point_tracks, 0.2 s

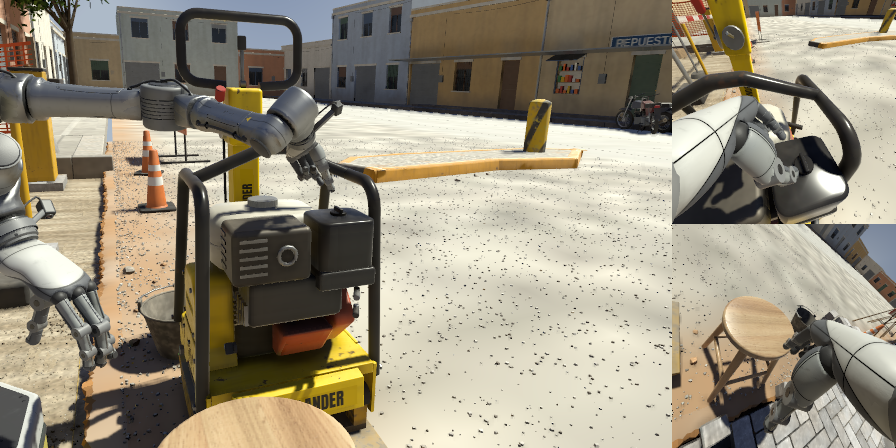R -362 162 675, -3 96 26, 93 13 -34, 104, tips 9 -10 133, 25 112 135, 7 113 135, -11 113 131. L -26 -95 1145, 45 77 46, 45 25 -86, 29, tips 13 -19 134, 16 -82 135, 7 -47 81, -11 -43 71. Camera 1032, 3 -96 -26
0: (59.6, 258.5, 0.643)
1: (36.7, 332.6, 0.696)
2: (104.6, 351.5, 0.654)
3: (0.009, -0.010, 0.133)
4: (0.025, 0.112, 0.135)
5: (0.007, 0.113, 0.135)
6: (-0.011, 0.113, 0.131)
10: (298.9, 137.8, 1.090)
11: (328.5, 183.8, 1.124)
12: (319.4, 180.0, 1.166)
13: (0.013, -0.019, 0.134)
14: (0.016, -0.082, 0.135)
15: (0.007, -0.047, 0.081)
16: (-0.011, -0.043, 0.071)

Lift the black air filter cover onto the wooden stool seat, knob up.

0: (59.6, 258.7, 0.644)
1: (36.8, 332.9, 0.696)
2: (104.7, 351.7, 0.654)
10: (306.0, 149.7, 1.106)
11: (335.1, 194.6, 1.140)
12: (325.8, 190.5, 1.182)
16: (-0.011, -0.043, 0.072)
